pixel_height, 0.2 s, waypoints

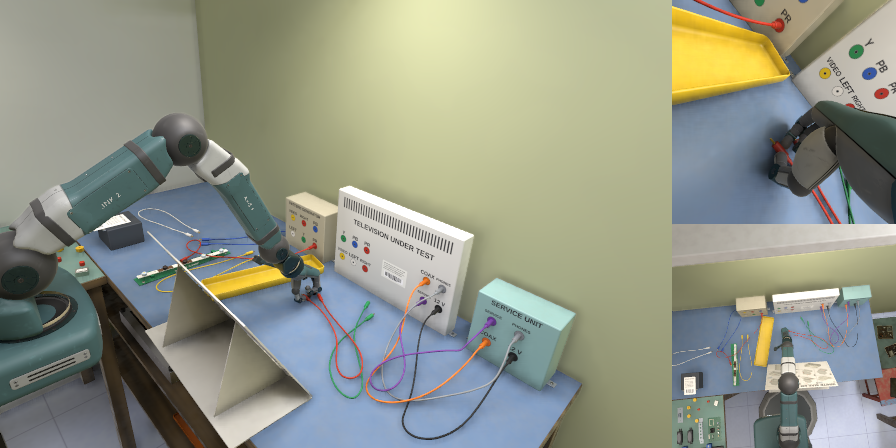R -43 721 1003, 8 99 -7, 68 0 73, 1, tips 17 34 107, 18 56 109, 7 43 74. Base. Camera 720, 2 43 90, 100 -5 0

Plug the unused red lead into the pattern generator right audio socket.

R306300000505509505499t500500499i500500500m500500498
